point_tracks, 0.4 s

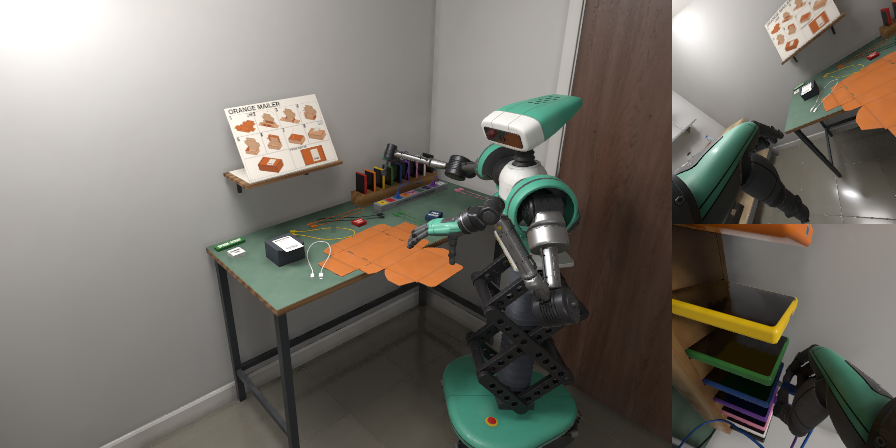R 315 -320 2444, 69 17 71, -65 -30 70, 1, tips 18 36 106, 18 59 107, 6 46 63, -10 43 56, -22 42 51. L 271 76 1337, -19 82 54, 83 43 -36, 96, tips 15 12 123, 21 -106 124, 4 -106 125, -13 -107 122, -28 -104 102. Base. Camera 1763, -4 -91 -42
0: (382.2, 153.8, 2.359)
1: (398.2, 160.7, 2.437)
2: (395.1, 159.8, 2.452)
3: (0.018, 0.036, 0.106)
4: (0.018, 0.059, 0.107)
5: (0.006, 0.046, 0.063)
6: (-0.010, 0.043, 0.056)
7: (-0.022, 0.042, 0.051)
10: (445.4, 214.6, 1.273)
11: (451.0, 259.7, 1.316)
12: (413.5, 241.1, 1.358)
13: (0.015, 0.012, 0.123)
14: (0.021, -0.106, 0.124)
15: (0.004, -0.106, 0.125)
16: (-0.013, -0.107, 0.122)
17: (-0.028, -0.104, 0.102)
base: (0.000, 0.000, 0.000)

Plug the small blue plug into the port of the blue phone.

0: (382.0, 153.6, 2.360)
1: (398.0, 160.5, 2.438)
2: (395.1, 159.7, 2.452)
3: (0.019, 0.047, 0.100)
4: (0.020, 0.047, 0.101)
5: (0.006, 0.046, 0.062)
10: (445.3, 214.6, 1.273)
11: (450.9, 259.8, 1.316)
12: (413.4, 241.2, 1.358)
